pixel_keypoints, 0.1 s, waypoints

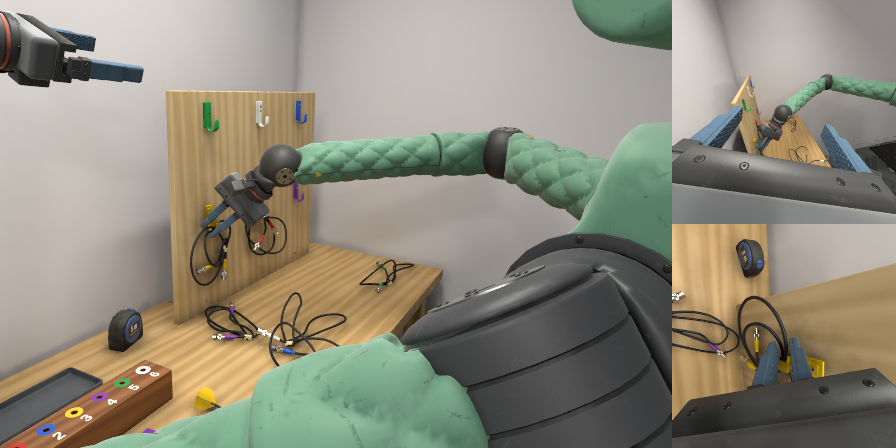R -269 8 1087, -75 61 24, -64 -76 -9, 17. L -307 -224 679, 58 -12 80, 74 50 -46, 110. Base. Camera 522, 5 -96 -27

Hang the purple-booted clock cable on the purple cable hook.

R416454499382516500370496500 L176228500299277500249227500 B500500500
